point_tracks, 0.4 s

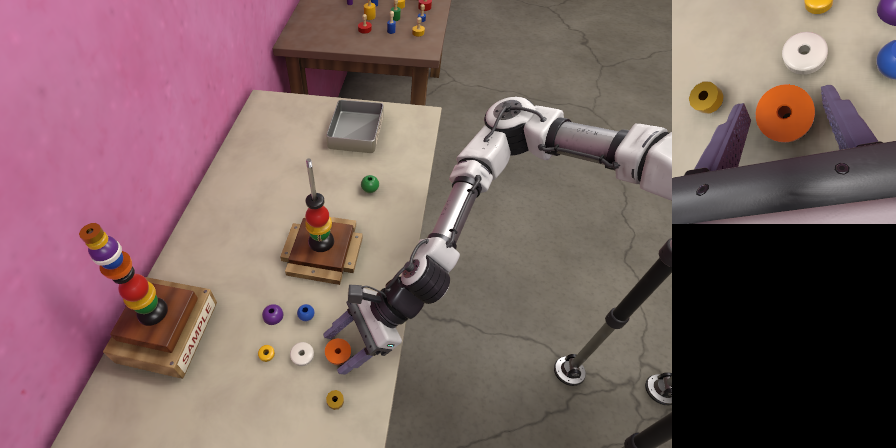R 4 239 894, -67 64 37, -35 -71 60, 66. Base. Camera 1612, -7 -62 -78
0: (381.8, 313.0, 0.850)
1: (345.3, 370.0, 0.868)
2: (329.1, 330.2, 0.920)
base: (0.000, 0.000, 0.000)

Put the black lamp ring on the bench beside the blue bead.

0: (387.6, 305.8, 0.837)
1: (350.4, 363.8, 0.856)
2: (333.7, 323.7, 0.908)
